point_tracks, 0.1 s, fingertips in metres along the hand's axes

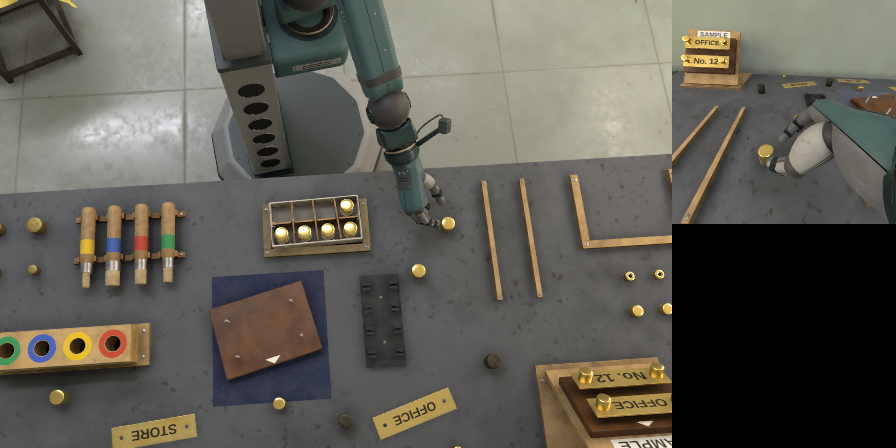R 198 -26 1195, 59 36 72, -25 93 -26, 16, tips 15 25 124, 15 69 126, 7 44 74. Base. Camera 1207, 1 -27 -96
0: (404.9, 185.0, 1.108)
1: (437.9, 201.3, 1.199)
2: (434.0, 218.5, 1.190)
3 thumb: (0.015, 0.025, 0.124)
4 index: (0.015, 0.069, 0.126)
5 middle: (0.007, 0.044, 0.074)
base: (0.000, 0.000, 0.000)

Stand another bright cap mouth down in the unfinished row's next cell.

0: (408.1, 188.3, 1.112)
1: (441.2, 202.2, 1.204)
2: (436.7, 223.0, 1.193)
3 thumb: (0.015, 0.019, 0.124)
4 index: (0.015, 0.074, 0.125)
